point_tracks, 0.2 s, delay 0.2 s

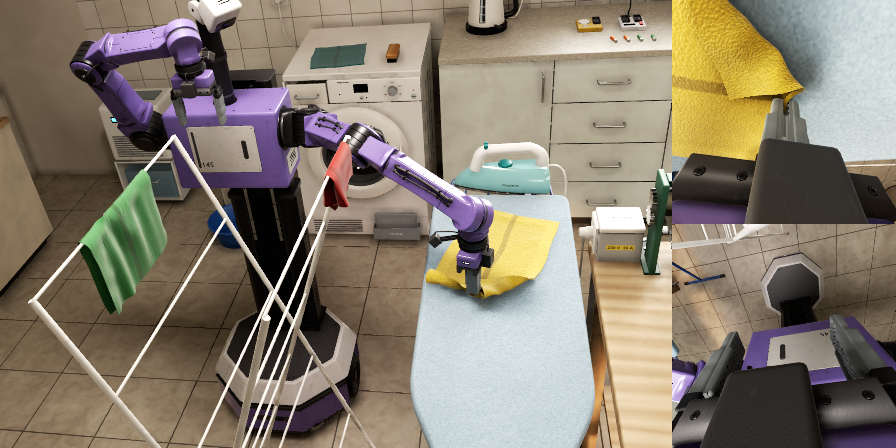R -334 -262 1791, 12 82 56, -98 -1 22, 94. L 327 150 1701, 12 82 56, -45 55 -71, 4. Camera 2028, -12 -82 -56
0: (190.7, 73.5, 1.724)
1: (223.2, 117.8, 1.778)
2: (180.7, 119.0, 1.803)
10: (471.8, 245.5, 1.634)
11: (470.9, 289.0, 1.693)
12: (474.0, 282.9, 1.710)

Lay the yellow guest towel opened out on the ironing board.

0: (190.8, 73.6, 1.724)
1: (223.4, 118.0, 1.778)
2: (180.8, 119.1, 1.803)
10: (467.7, 254.2, 1.624)
11: (466.4, 299.2, 1.679)
12: (471.9, 287.9, 1.708)
